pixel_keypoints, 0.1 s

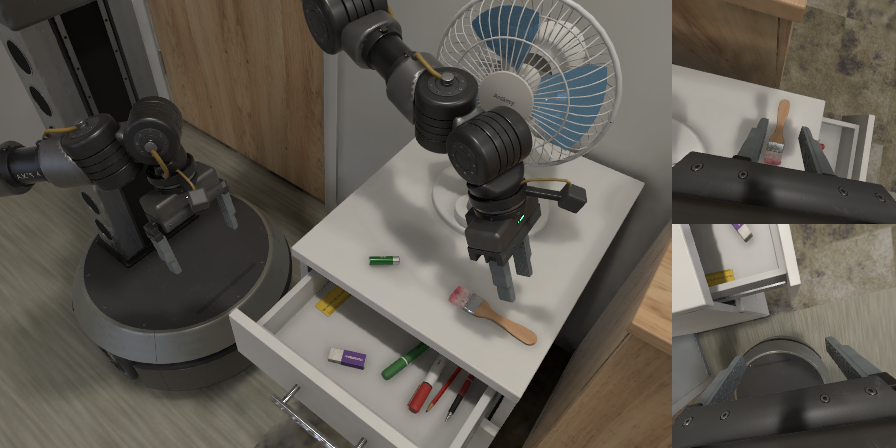R -214 30 830, 15 75 64, -63 57 -53, 110. L 245 76 702, 32 81 50, -62 58 -53, 43. Camera 1272, 1 -67 -74

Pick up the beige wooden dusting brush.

R345454522 L658492525
